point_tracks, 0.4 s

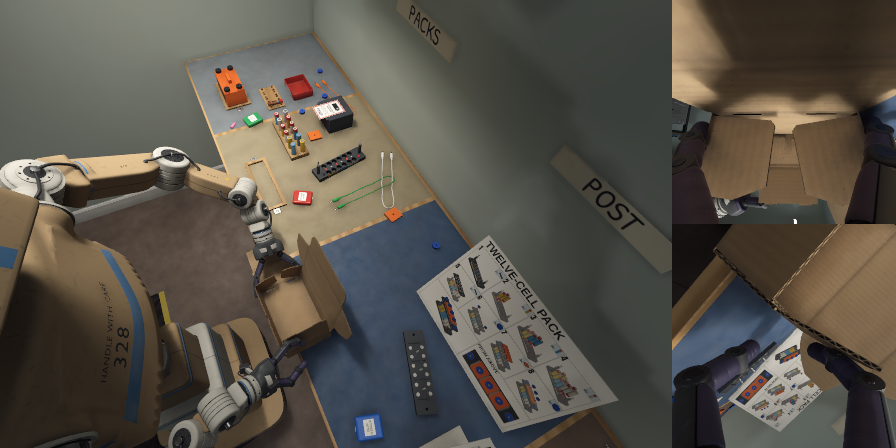R -89 340 869, 66 -21 72, -3 -97 -26, 45, tips 0 -32 146, 0 31 146. L -172 186 1044, 30 94 18, 90 -34 28, 126, tips 0 81 143, 0 -79 144. Base. Camera 1869, 3 -50 -86
0: (262.9, 379.1, 0.783)
1: (301.5, 364.6, 0.877)
2: (300.0, 342.8, 0.860)
3: (0.000, -0.032, 0.146)
4: (0.000, 0.031, 0.146)
10: (266.8, 247.2, 1.023)
11: (301.5, 273.6, 1.065)
12: (257.4, 292.0, 1.024)
13: (0.000, 0.081, 0.143)
14: (0.000, -0.079, 0.144)
base: (0.000, 0.000, 0.000)

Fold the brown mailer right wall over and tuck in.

0: (266.2, 356.3, 0.803)
1: (302.7, 352.5, 0.896)
2: (302.1, 328.2, 0.892)
4: (0.000, 0.032, 0.147)
10: (266.8, 247.0, 1.023)
11: (301.4, 273.5, 1.065)
12: (257.3, 291.9, 1.024)
13: (0.000, 0.078, 0.145)
14: (-0.001, -0.074, 0.146)
